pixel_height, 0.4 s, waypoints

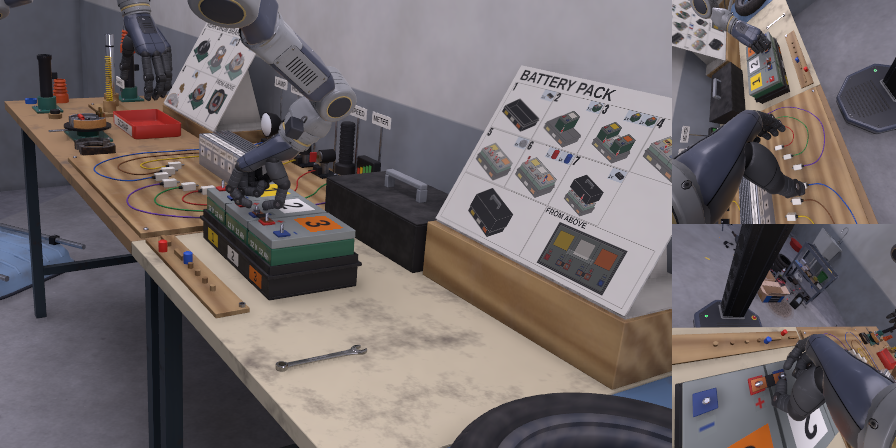R -110 425 1289, 0 100 1, -97 0 25, 8, tips 18 31 107, 18 63 108, 7 43 74, -10 41 66, -21 39 60. L -393 283 1646, -19 97 18, -69 -26 67, 85, tips 15 3 124, 21 -97 125, 4 -97 125, -12 -98 122, -27 -94 107. Base. Camera 534, 2 32 95, 100 -6 0

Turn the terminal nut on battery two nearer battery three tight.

R254212104500424500499t500501499i500499500m500500499l500500500 L136083251500500500501t500500499i500500500m500500500r500500500l499497499 B500500500
